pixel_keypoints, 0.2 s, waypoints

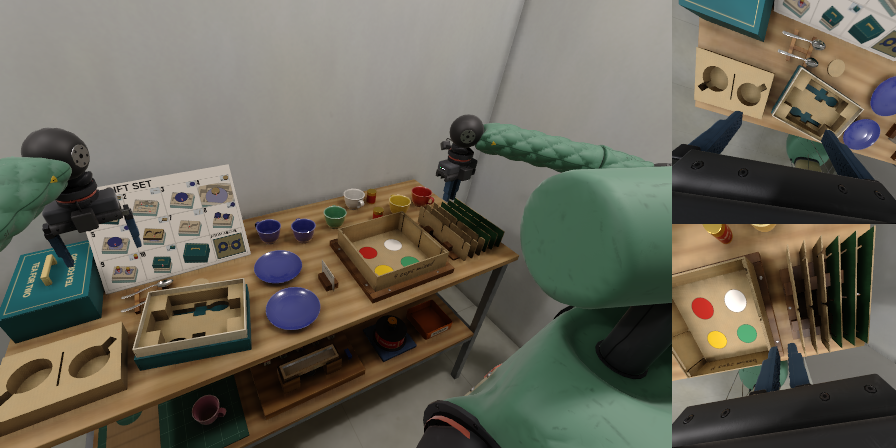R 351 -86 1049, -3 80 59, 89 -25 38, 12. L -472 53 688, -2 81 59, 85 -29 44, 110. Base. Camera 755, 2 -81 -59

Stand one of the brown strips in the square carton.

R628429523614482521622478520 L244462500 B500500499
